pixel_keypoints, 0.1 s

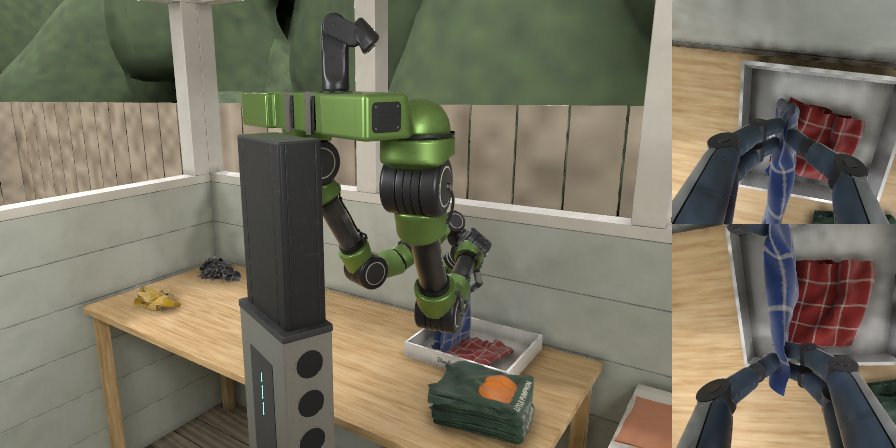R 346 246 1733, 3 91 41, 80 23 -55, 0, tips 0 -12 144, 12 5 145, -12 2 146. L 428 219 1838, 2 91 41, 80 23 -55, 0, tips 0 9 144, 12 -7 146, -12 -9 145. Base. Camera 1659, -2 -97 -25

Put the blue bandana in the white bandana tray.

R626587489618635492623638492t500504499i500498499m500496498 L643569489642618492636614492t500495498i500506498m500504498 B500500500
